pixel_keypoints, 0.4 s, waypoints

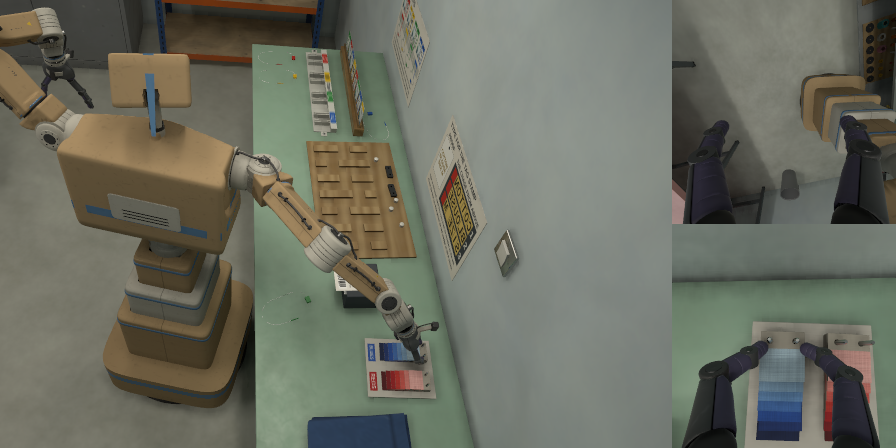R 248 371 1651, 37 56 74, 2 80 -61, 37, tips 0 -27 146, 0 27 147. L -856 -397 1781, -15 60 79, 98 22 2, 126, tips 0 75 146, 0 -74 147. Base. Camera 1528, 15 -60 -79

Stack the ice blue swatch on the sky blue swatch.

R571661501581675500583697503t500496500i500503500 L223267500 B500500500
